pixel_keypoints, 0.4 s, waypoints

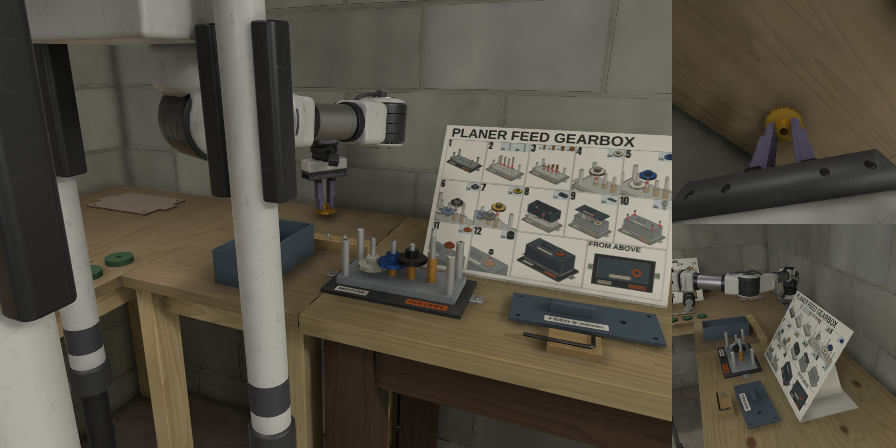R -29 -53 1347, 1 95 31, -86 17 -48, 20. Base. Camera 399, -1 -95 -31

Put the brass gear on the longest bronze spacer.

R512386378516462378508464385 B500500500
